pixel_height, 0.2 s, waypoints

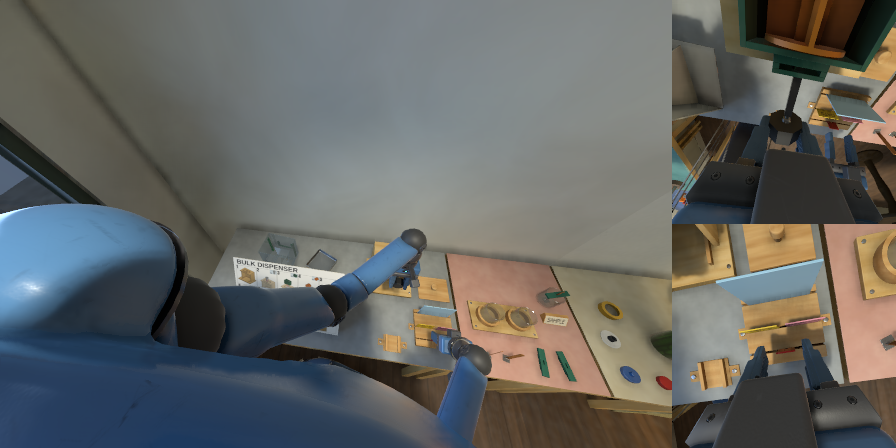R 393 913 171, 6 90 42, 99 0 -13, 50. L 227 786 324, -3 98 -21, 99 0 -14, 39. Base. Camera 1003, 0 79 61, 100 0 0

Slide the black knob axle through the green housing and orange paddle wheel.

R441336090 L397281217500500500491 B500500500
